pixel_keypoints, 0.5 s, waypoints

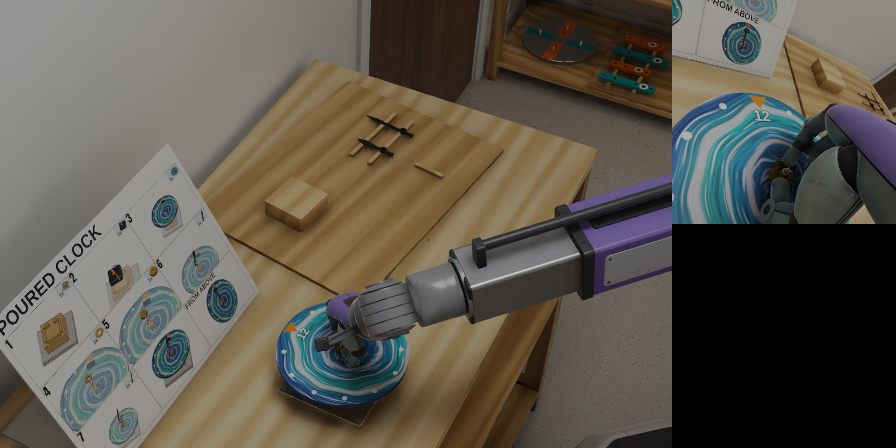R 12 187 1657, -1 72 69, -34 -65 67, 0, tips 18 32 104, 19 62 104, 7 34 79, -9 30 72, -18 31 64. Base. Camera 1369, 1 -71 -70

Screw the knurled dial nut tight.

R508608499505692502511682499t499503498i500496499m500500500r500500499l501500500 B500500500
